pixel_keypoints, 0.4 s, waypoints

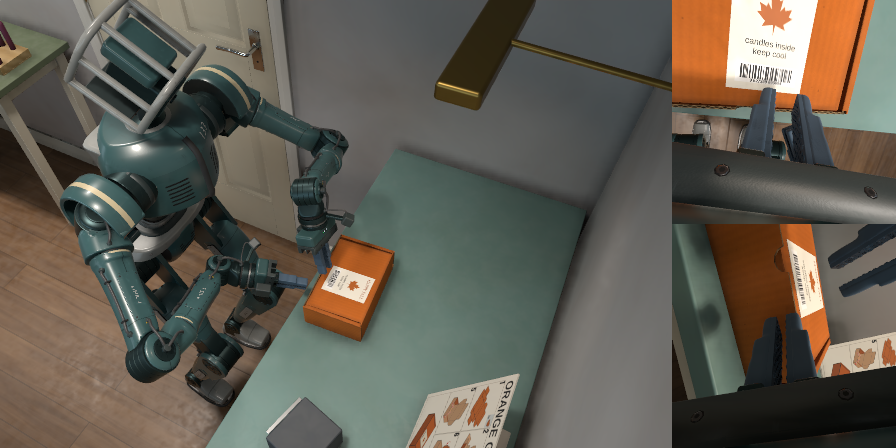R -84 149 1416, 97 17 17, 24 -53 -81, 6. L -28 103 1384, 18 84 51, -46 53 -71, 16. Base. Camera 2061, -3 -63 -78

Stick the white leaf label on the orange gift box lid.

R409587474457604483460591466 L472467508475541500488520515 B500500500
